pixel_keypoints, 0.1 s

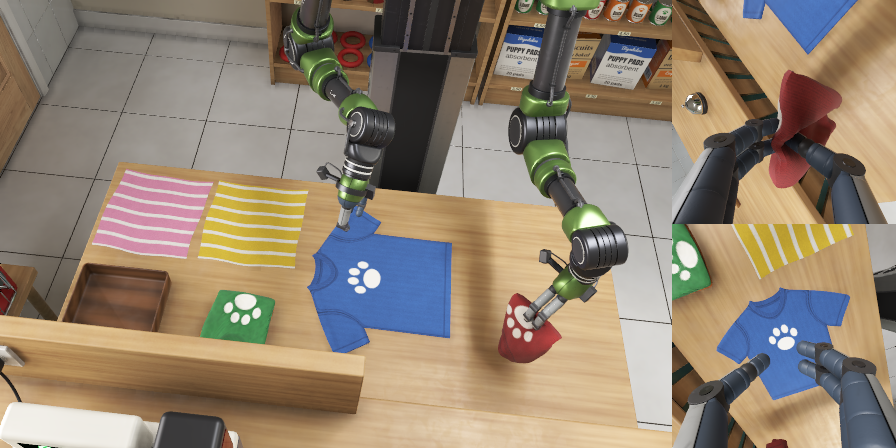R 32 -15 1364, -4 55 83, 40 -76 52, 29, tips 0 -24 146, 12 22 147, -12 22 147. L 409 194 1248, -46 72 52, 68 -10 73, 1, tips 0 8 142, 12 -11 145, -12 -9 145. Base. Camera 1356, 4 -56 -83

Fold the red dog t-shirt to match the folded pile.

R517440500510499501517479499t500500500i500500500m500500500 L715584503680646496678649499t500492497i500509496m500507497
